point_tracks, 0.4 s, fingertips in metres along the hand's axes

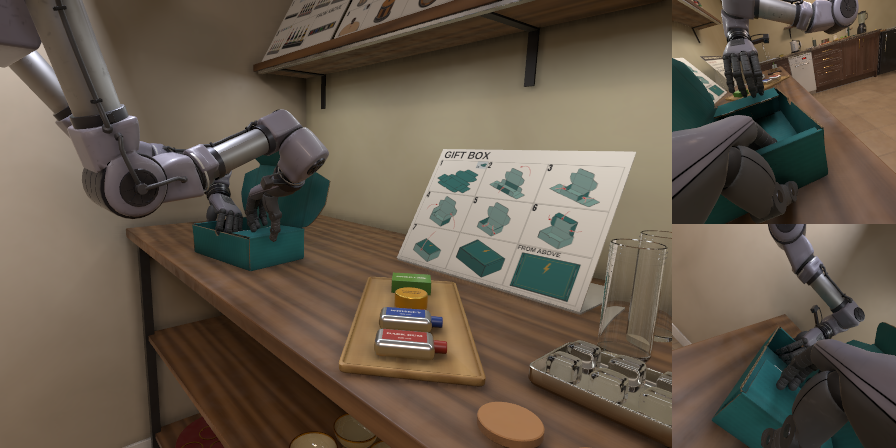R -160 13 943, -9 92 39, -70 -33 63, 51, tips 15 14 124, 23 74 125, 5 85 125, -14 83 121, -37 90 109. L -319 46 1109, -18 97 -19, -71 1 70, 7, tips 17 -37 122, 21 -58 125, 5 -59 124, -12 -57 120, -31 -61 109. Base. Camera 266, 1 -98 -18
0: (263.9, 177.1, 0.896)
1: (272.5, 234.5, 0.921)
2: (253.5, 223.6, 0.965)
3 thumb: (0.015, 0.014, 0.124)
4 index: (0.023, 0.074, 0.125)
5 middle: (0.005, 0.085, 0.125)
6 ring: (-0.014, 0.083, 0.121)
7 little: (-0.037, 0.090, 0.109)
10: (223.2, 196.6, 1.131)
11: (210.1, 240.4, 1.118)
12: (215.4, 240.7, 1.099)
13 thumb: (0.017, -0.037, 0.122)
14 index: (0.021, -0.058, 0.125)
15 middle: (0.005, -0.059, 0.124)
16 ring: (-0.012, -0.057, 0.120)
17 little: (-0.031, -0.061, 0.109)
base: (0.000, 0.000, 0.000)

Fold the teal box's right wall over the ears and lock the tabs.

0: (269.8, 185.5, 0.922)
1: (267.1, 242.0, 0.932)
2: (252.2, 232.5, 0.971)
3 thumb: (0.015, 0.017, 0.124)
4 index: (0.023, 0.067, 0.125)
5 middle: (0.005, 0.077, 0.125)
6 ring: (-0.014, 0.074, 0.121)
7 little: (-0.035, 0.079, 0.110)
10: (220.7, 204.5, 1.130)
11: (205.7, 247.8, 1.108)
12: (209.8, 248.1, 1.095)
13 thumb: (0.018, -0.045, 0.119)
14 index: (0.021, -0.057, 0.125)
15 middle: (0.005, -0.058, 0.124)
16 ring: (-0.013, -0.075, 0.126)
base: (0.000, 0.000, 0.001)
